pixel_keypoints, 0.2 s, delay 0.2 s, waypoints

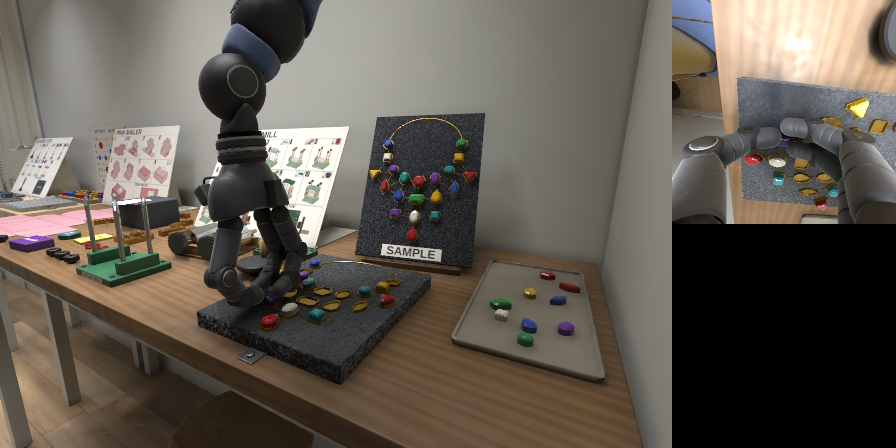R -95 97 461, 10 98 17, 50 -20 85, 2, tips 0 -15 159, 15 5 158, -15 15 161. Base. Camera 228, -1 -97 -23

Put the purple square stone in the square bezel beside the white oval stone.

R414476501419618489436602512t500494500i500512502m500506500 B500500500
